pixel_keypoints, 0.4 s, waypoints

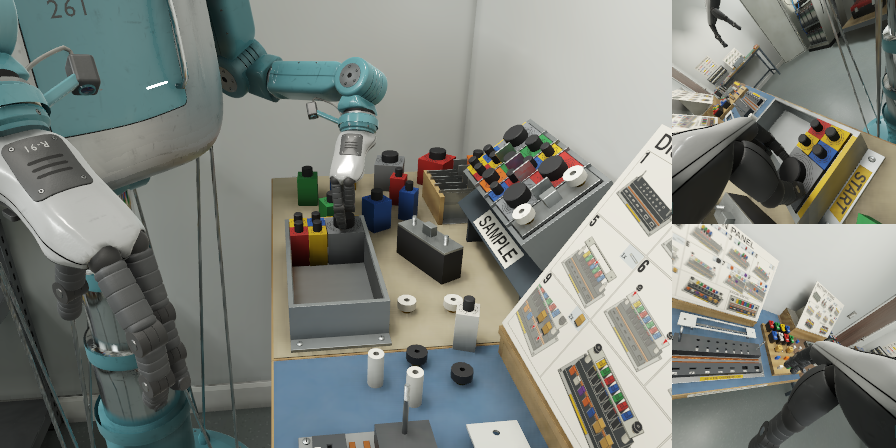R -145 75 379, 1 89 46, 77 29 -57, 96, tips 15 -12 123, 21 106 124, 4 106 125. L 14 -14 961, 0 88 48, 13 -48 87, 22, tips 15 -21 124, 16 -70 125, 7 -45 63. Base. Camera 512, -1 -89 -46

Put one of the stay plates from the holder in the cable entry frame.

R240414500 L508378497509471500506490495t500502500i500498500m500501503 B500500500
